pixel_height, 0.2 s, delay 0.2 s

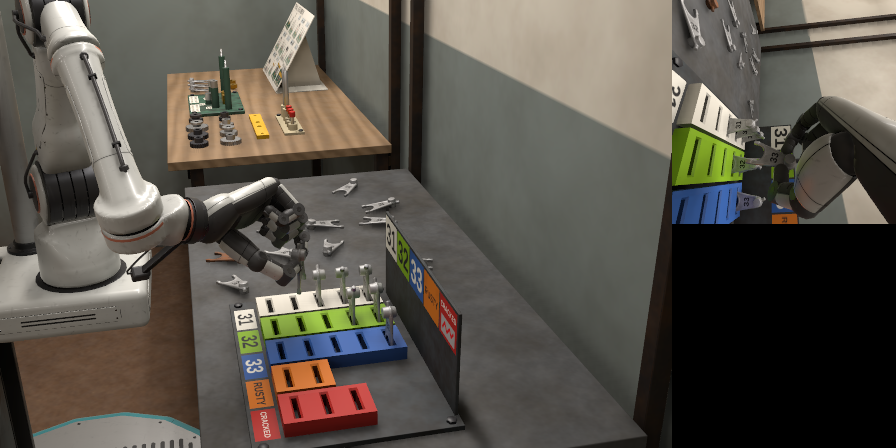R -58 520 1110, 80 60 -1, 23 -30 92, 7, tips 25 45 155, 26 84 157, 9 64 89, -14 61 79, -31 59 72. Base. Camera 665, -1 38 92, 100 2 0

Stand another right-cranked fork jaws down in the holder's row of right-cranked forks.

R316264166494506464493t502512495i502489495m500500500r500500500l501500500 B500500500
